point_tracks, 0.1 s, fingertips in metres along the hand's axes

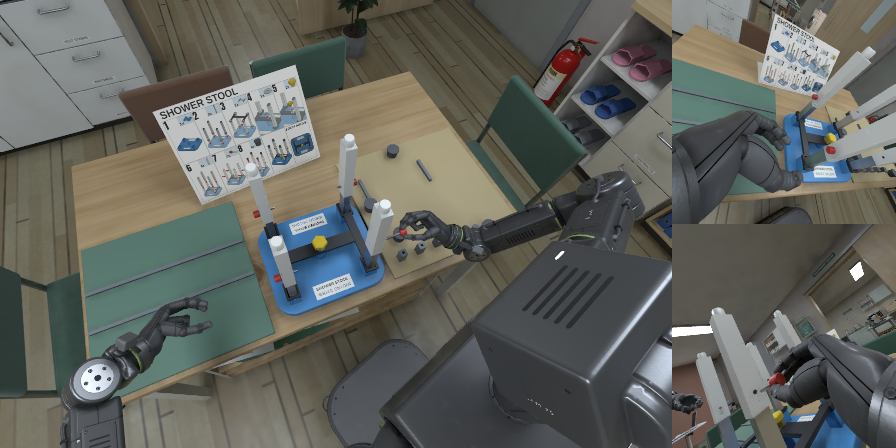R 171 19 839, -93 32 -19, -31 -95 -7, 11, tips 12 28 104, 20 52 106, 5 51 105, -8 35 47, -18 35 43. L -261 180 676, 85 -2 52, 45 54 -72, 36, tips 13 -15 104, 19 -63 106, 5 -64 105, -8 -34 55, -18 -33 50. Base. Camera 1683, 2 -47 -88
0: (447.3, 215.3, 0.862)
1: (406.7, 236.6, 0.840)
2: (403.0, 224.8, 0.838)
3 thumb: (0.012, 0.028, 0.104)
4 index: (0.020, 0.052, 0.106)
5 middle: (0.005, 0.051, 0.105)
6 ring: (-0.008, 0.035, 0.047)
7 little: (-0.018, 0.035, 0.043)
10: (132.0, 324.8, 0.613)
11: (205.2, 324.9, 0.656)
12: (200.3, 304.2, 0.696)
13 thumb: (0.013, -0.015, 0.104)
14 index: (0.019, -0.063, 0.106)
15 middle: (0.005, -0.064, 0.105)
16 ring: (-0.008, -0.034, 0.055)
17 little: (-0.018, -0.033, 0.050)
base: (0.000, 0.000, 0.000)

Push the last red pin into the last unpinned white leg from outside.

0: (445.9, 216.1, 0.863)
1: (404.9, 235.1, 0.840)
2: (402.5, 227.3, 0.838)
3 thumb: (0.014, 0.040, 0.100)
4 index: (0.018, 0.044, 0.103)
5 middle: (0.005, 0.047, 0.103)
6 ring: (-0.008, 0.036, 0.047)
10: (132.0, 324.7, 0.613)
11: (205.2, 324.8, 0.656)
12: (200.3, 304.2, 0.696)
13 thumb: (0.013, -0.014, 0.104)
17 little: (-0.017, -0.033, 0.050)
